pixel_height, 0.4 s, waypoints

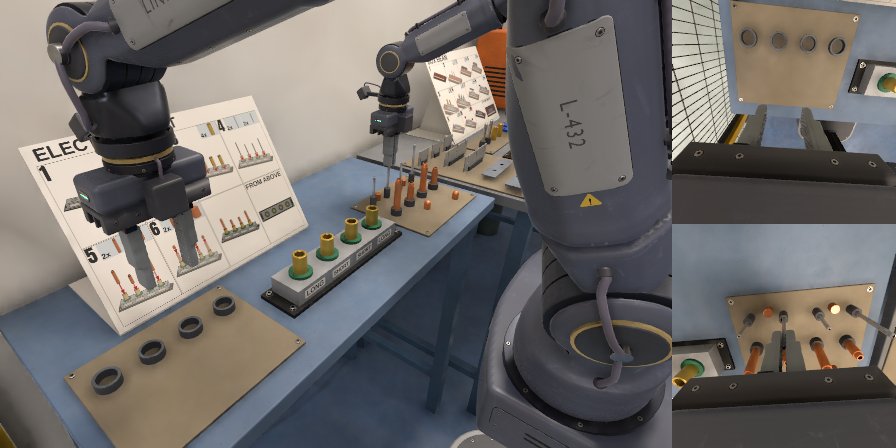R 128 349 906, 1 100 0, 63 0 77, 4. L -187 264 364, 0 100 0, 63 0 77, 42. Base. Camera 448, 0 50 86, 100 0 0

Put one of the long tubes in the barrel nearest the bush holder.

R388135163500500501496 L167264184501500501500 B500500500
